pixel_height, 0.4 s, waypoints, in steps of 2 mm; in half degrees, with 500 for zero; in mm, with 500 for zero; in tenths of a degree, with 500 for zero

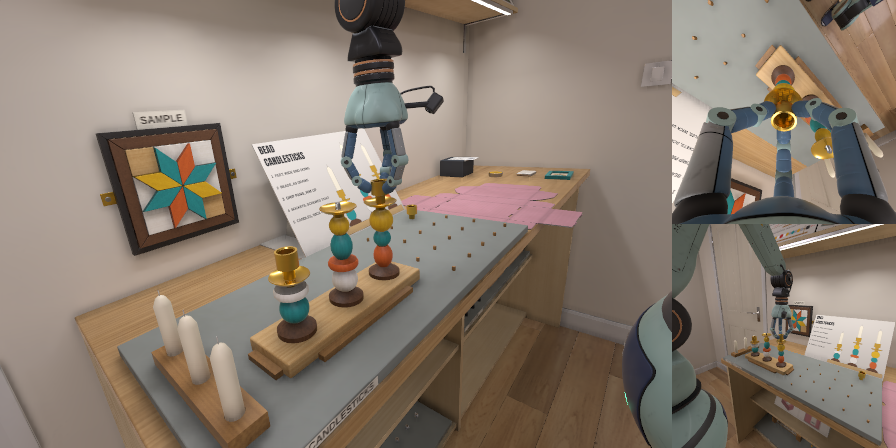R 60 109 525, 0 100 -1, -48 -1 -88, 22, tips 0 -19 145, 17 9 145, -17 9 145. Base. Camera 1109, -3 31 95, 100 9 0

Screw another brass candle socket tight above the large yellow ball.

R379183500500508500486t500508497i486493494m513493494 B500500500
